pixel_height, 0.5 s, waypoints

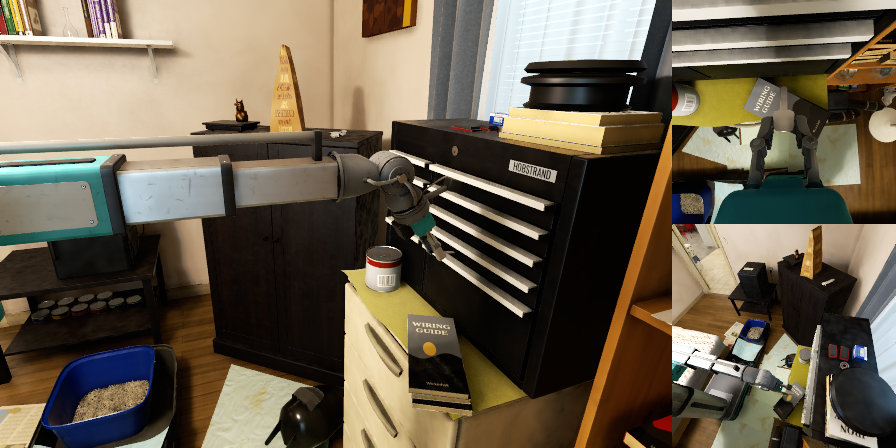R 195 310 689, 52 84 18, 34 -1 -94, 22. Camera 583, 0 35 94, 100 0 0

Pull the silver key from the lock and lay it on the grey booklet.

R435251272501501501490
